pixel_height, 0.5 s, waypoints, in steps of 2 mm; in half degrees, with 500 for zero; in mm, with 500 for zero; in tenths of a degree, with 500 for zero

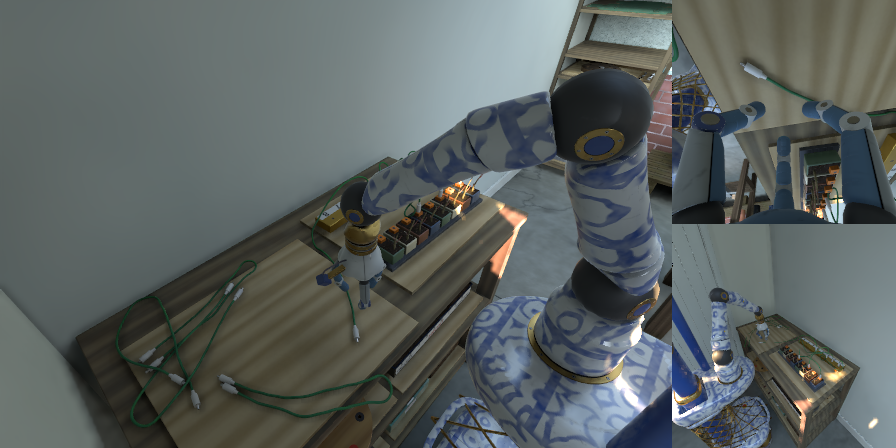R 32 602 516, 0 99 11, -13 -11 99, 49, tips 0 -33 146, 28 16 147, -28 16 147. Base. Camera 1537, -2 63 78, 100 3 0

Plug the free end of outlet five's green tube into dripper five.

R357315447499513502501t500500500i500500500m500500500 B500500500
